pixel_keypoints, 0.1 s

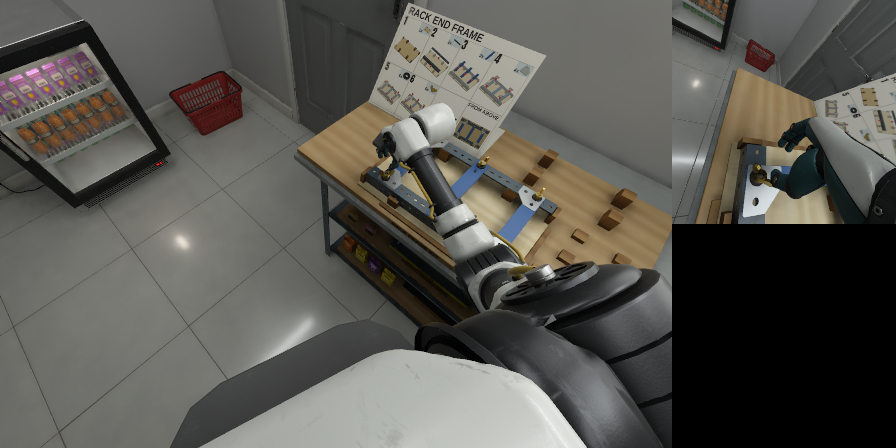R 140 -169 822, 0 53 84, -34 -80 50, 36, tips 15 25 123, 24 76 126, 7 76 126, -10 40 66, -21 39 59. Base. Head -26 57. Camera 709, 0 -54 -84

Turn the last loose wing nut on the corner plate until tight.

R558359490556425489545400493t496493501i500500500m500500500r500500499l500500500 B500500500
